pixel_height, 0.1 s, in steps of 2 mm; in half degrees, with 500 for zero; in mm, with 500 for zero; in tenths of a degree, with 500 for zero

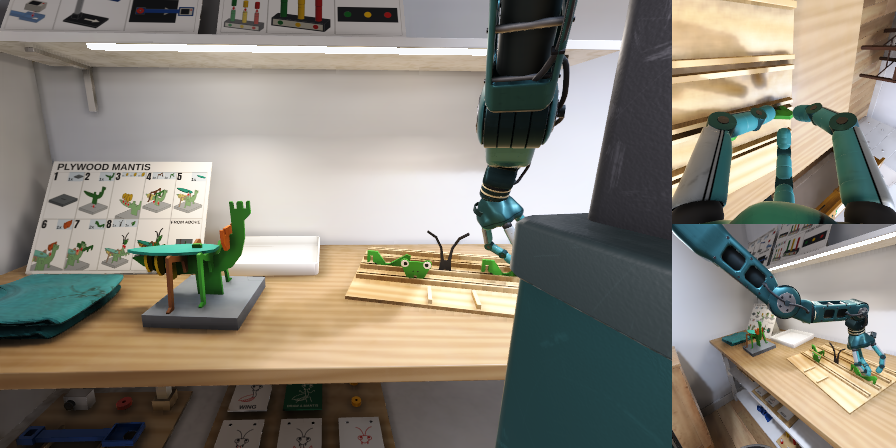R 422 247 707, 48 87 -12, 61 -43 -67, 25, tips 0 -21 152, 18 11 152, -18 10 153. Base. Camera 1073, 0 24 97, 100 0 0

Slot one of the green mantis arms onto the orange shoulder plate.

R519256413500500500501t500500500i500500500m500500500 B500500500
